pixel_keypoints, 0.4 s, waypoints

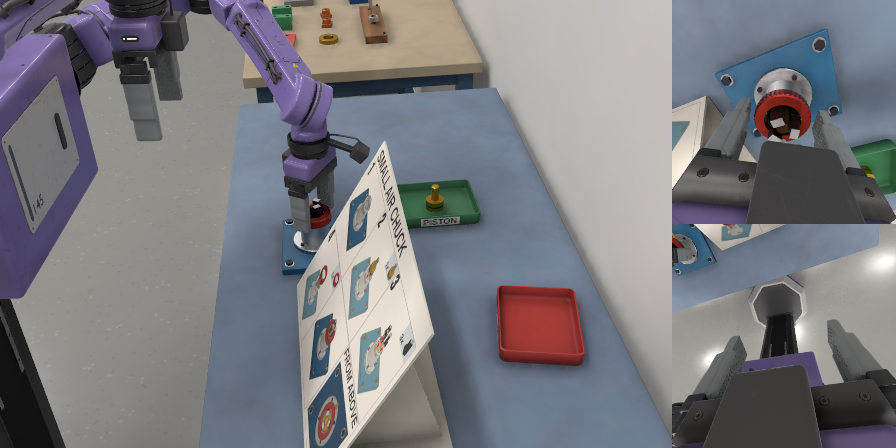R -210 -136 940, 5 82 57, -6 57 -82, 94. L -38 -20 1366, 5 82 57, 47 -52 71, 72. Base. Camera 835, -5 -82 -57

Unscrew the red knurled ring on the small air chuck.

R305182500 L473392501490462500463502500 B500500500
